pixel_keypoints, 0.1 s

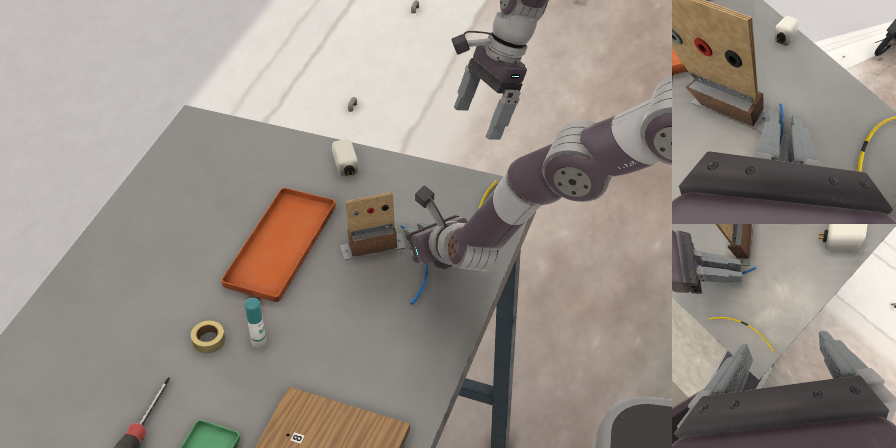R 254 -189 1987, -27 83 49, -46 -56 69, 94. L 142 17 1945, -32 -10 94, 90 -35 27, 16. Camera 2204, -7 -71 -70

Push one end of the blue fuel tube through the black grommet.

R664249500 L608524500585509499575516501
